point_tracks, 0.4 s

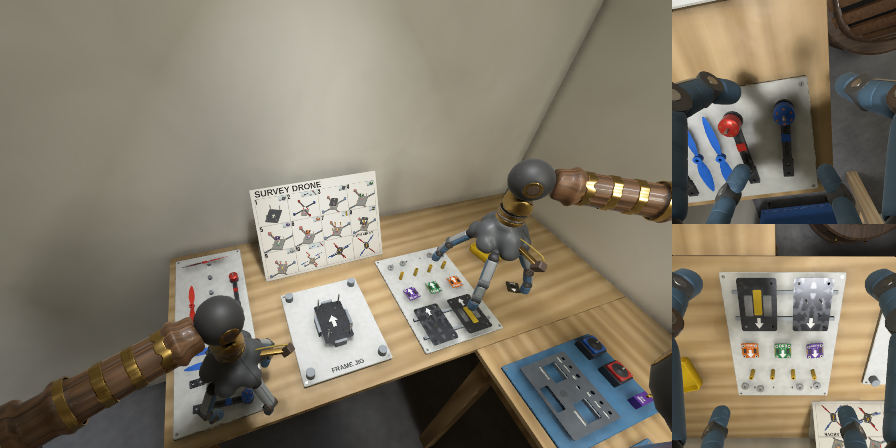R 366 121 819, -6 74 68, -90 -33 29, 195, tips 0 -110 179, 109 0 179, 0 109 179, -109 0 179. L -213 370 732, -6 74 67, 82 42 -39, 127, tips 0 78 179, 69 0 179, 0 -69 179, -69 0 179. Base. Camera 852, 6 -73 -68
0: (497.0, 237.3, 0.738)
1: (523.4, 286.8, 0.788)
2: (436.6, 255.3, 0.849)
3: (0.000, -0.110, 0.179)
4: (0.109, 0.000, 0.179)
5: (0.000, 0.109, 0.179)
6: (-0.109, 0.000, 0.179)
10: (233.6, 361.8, 0.651)
11: (265.4, 406.0, 0.703)
12: (220.1, 365.9, 0.761)
13: (0.000, 0.078, 0.179)
14: (0.069, 0.000, 0.179)
15: (0.000, -0.069, 0.179)
16: (-0.069, 0.000, 0.179)
base: (0.000, 0.000, 0.000)

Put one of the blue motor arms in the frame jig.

0: (497.0, 237.3, 0.737)
1: (523.3, 286.8, 0.788)
2: (436.5, 255.3, 0.849)
10: (235.8, 363.8, 0.658)
11: (263.1, 401.2, 0.719)
12: (225.4, 373.1, 0.759)
13: (0.000, 0.061, 0.179)
14: (0.050, 0.000, 0.179)
15: (0.000, -0.050, 0.179)
16: (-0.050, 0.000, 0.179)
